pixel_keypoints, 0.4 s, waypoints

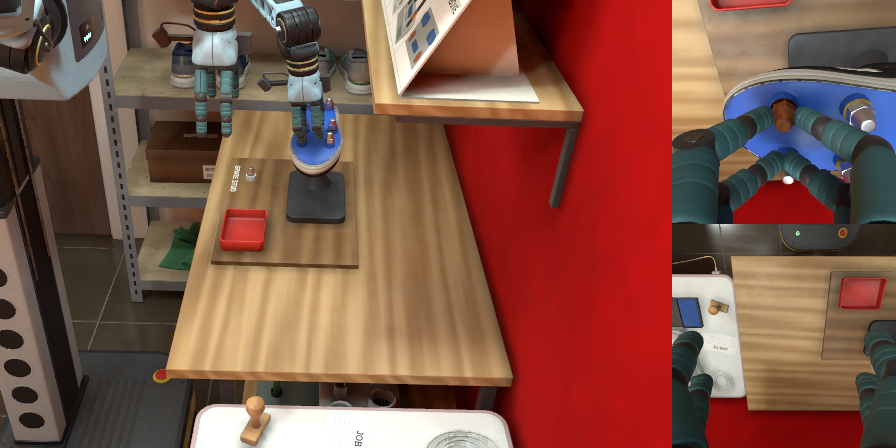R -183 -180 1164, -5 82 57, -2 -57 82, 112, tips 19 -66 131, 19 66 131, -19 66 131, -19 -66 131. L -50 -181 1496, 9 83 55, 7 -56 83, 12, tips 19 14 130, 19 -14 131, -19 -7 128, -19 6 128. Base. Camera 940, 5 -82 -57

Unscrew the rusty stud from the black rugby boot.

R378216500378356500387300500 L468273494479355489465365490t500504500i500497500m500497500r500503500 B500500500
